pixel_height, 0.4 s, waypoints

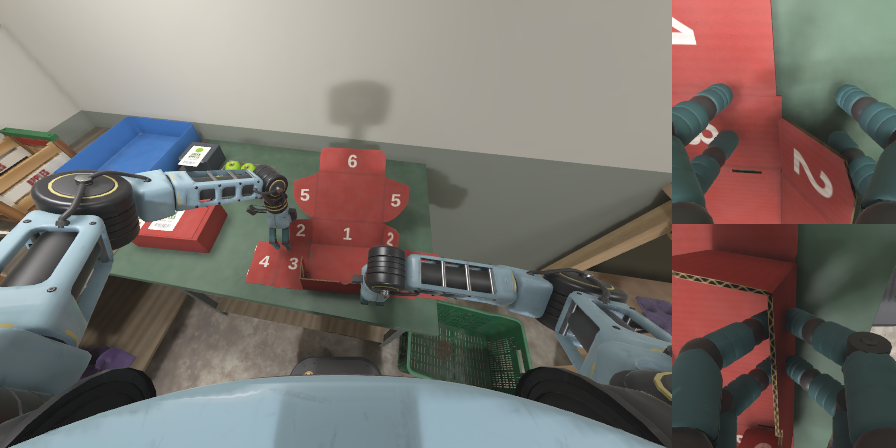R 91 581 200, 2 98 19, -9 19 -98, 0, tips 19 -7 130, 19 7 130, -19 7 130, -19 -6 130. L -159 609 382, 1 100 -8, 9 7 99, 66, tips 18 41 131, 19 -41 131, -19 -42 131, -19 41 131. Base. Head 0 55. Camera 640, 0 82 57, 100 0 0

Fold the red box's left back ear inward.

R369288054500500500500t500513494i500478488m500479489r500520488 L290249055503499488497t500500500i500502500m500501500r500498500 B500500500
